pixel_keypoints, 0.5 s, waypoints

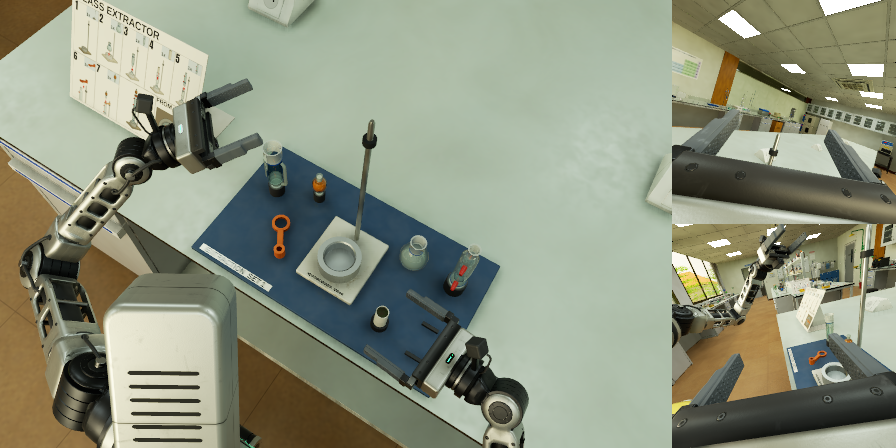R 94 164 911, -79 -52 34, 62 -70 37, 110. L -138 -175 871, 92 -35 -16, 21 82 -53, 110. Camera 1193, 3 -48 -88

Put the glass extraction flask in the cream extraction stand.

R617714500 L377395605452414684425347671
